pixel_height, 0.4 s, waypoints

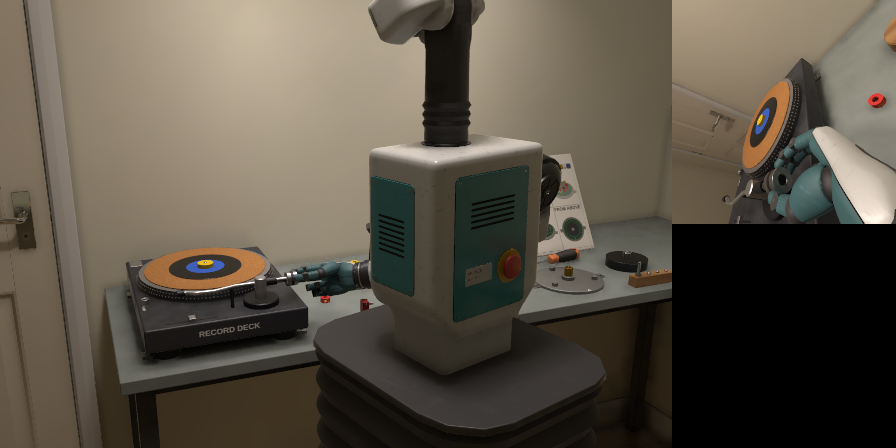R -96 588 1529, -93 2 -36, -33 31 89, 24, tips 15 26 124, 23 65 125, 6 65 125, -10 43 56, -22 42 51. Base. Camera 716, 0 29 96, 100 1 0

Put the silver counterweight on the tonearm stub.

R288277128500500501485t502521494i499491497m499490496r500500500l501499501 B500500500
